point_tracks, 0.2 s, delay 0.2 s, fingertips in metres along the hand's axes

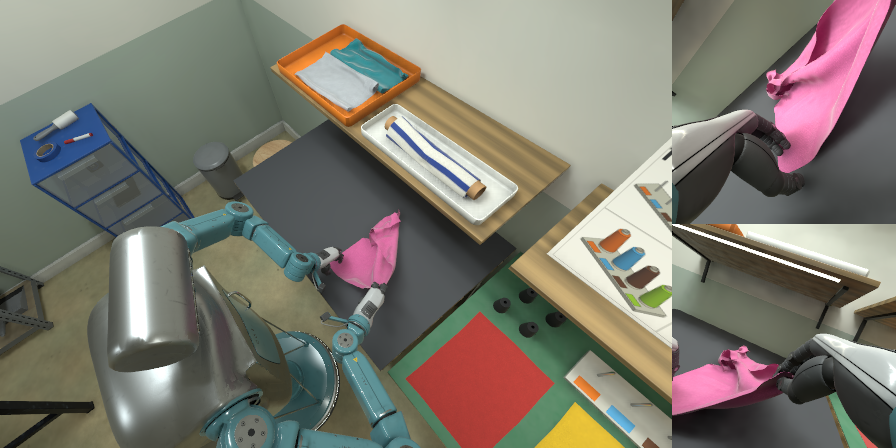R 116 204 981, 20 -13 97, 63 -74 -23, 0, tips 14 51 120, 22 53 124, 4 58 126. L -9 153 1144, 16 47 87, -62 73 -29, 41, tips 15 -19 124, 21 -75 125, 4 -75 126. Base. Camera 1073, -13 -49 -86
0: (368.9, 303.3, 0.864)
1: (370.4, 290.9, 0.983)
2: (374.6, 286.4, 0.979)
3 thumb: (0.014, 0.051, 0.120)
4 index: (0.022, 0.053, 0.124)
5 middle: (0.004, 0.058, 0.126)
10: (326.7, 252.1, 1.039)
11: (327.4, 271.6, 1.135)
12: (337.8, 258.7, 1.152)
13 thumb: (0.015, -0.019, 0.124)
14 index: (0.021, -0.075, 0.125)
15 middle: (0.004, -0.075, 0.126)
base: (0.000, 0.000, 0.000)

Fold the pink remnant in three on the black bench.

0: (360.9, 299.6, 0.843)
1: (362.9, 288.0, 0.962)
2: (367.3, 283.4, 0.958)
3 thumb: (0.019, 0.070, 0.109)
4 index: (0.019, 0.035, 0.116)
5 middle: (0.005, 0.046, 0.120)
10: (326.7, 252.5, 1.041)
11: (327.5, 271.8, 1.137)
12: (337.8, 258.9, 1.154)
13 thumb: (0.016, -0.019, 0.124)
